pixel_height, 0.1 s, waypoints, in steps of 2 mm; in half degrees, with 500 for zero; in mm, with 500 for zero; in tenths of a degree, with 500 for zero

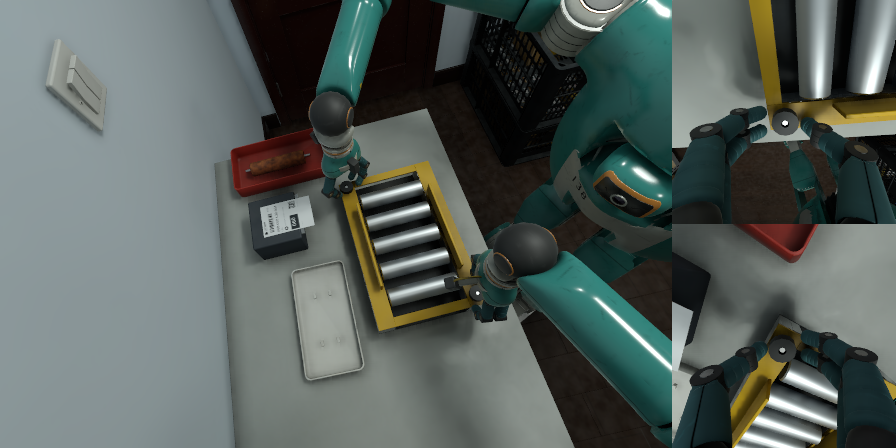R -62 677 400, 1 100 0, 70 -1 71, 36, tips 0 -27 145, 12 26 146, -12 27 146. L 186 674 147, 1 100 0, -8 0 100, 37, tips 0 27 145, 12 -27 147, -12 -27 147. Base. Camera 1547, -12 90 41, 99 13 0

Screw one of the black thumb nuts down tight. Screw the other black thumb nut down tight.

R345185436499447500501t500499500i500501500m500500500 L478292436500447501501t500500500i500499500m500499500 B500500500
